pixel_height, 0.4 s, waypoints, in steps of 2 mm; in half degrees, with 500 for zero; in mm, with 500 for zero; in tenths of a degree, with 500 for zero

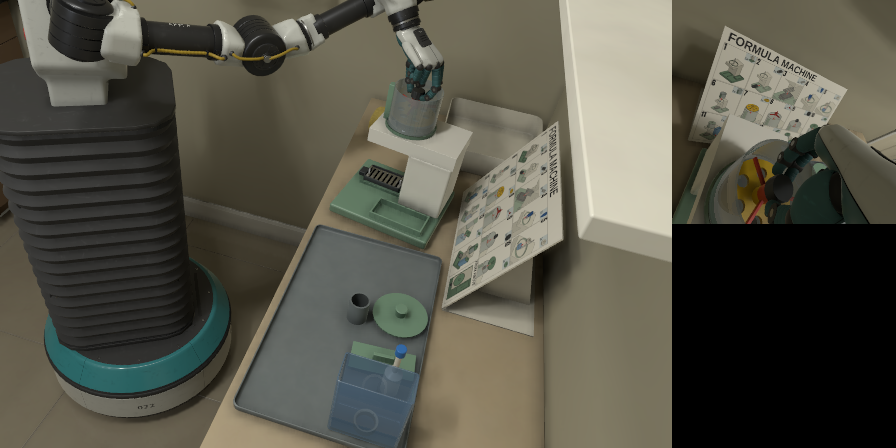R 248 573 1094, 0 100 0, 71 0 -70, 25, tips 15 26 124, 24 66 125, 6 66 125, -9 41 58, -22 41 53. Base. Camera 1633, 7 67 74, 99 -11 0

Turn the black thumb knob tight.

R418090530500424500508t500497500i500505500m500505500r500500502l500500501 B500500500
